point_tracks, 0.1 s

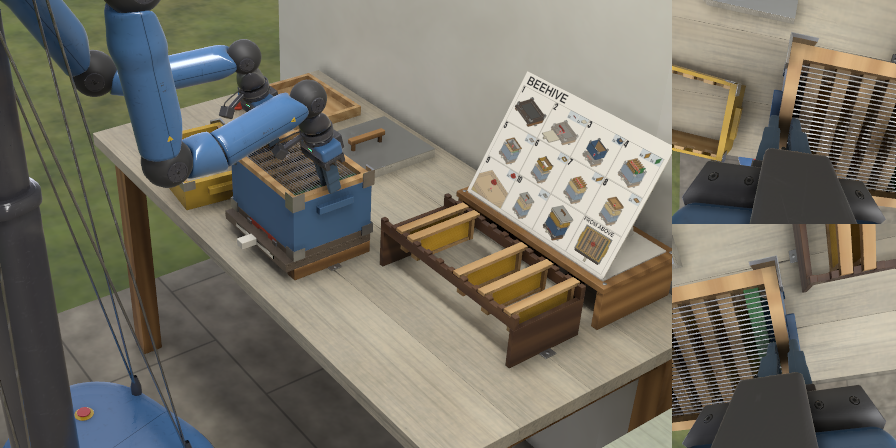R -12 -86 2283, 20 74 64, 56 45 -69, 15. L -152 -199 2453, 21 73 65, 56 46 -69, 15. Base. Camera 1381, 1 -84 -54
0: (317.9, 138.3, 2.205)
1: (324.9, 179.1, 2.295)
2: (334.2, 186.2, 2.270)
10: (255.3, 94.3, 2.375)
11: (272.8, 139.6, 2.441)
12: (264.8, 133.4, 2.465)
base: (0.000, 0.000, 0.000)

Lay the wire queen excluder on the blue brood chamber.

0: (318.0, 138.8, 2.206)
1: (323.1, 178.1, 2.301)
2: (336.3, 188.2, 2.266)
10: (255.4, 94.8, 2.376)
11: (274.5, 141.4, 2.436)
12: (263.2, 132.5, 2.471)
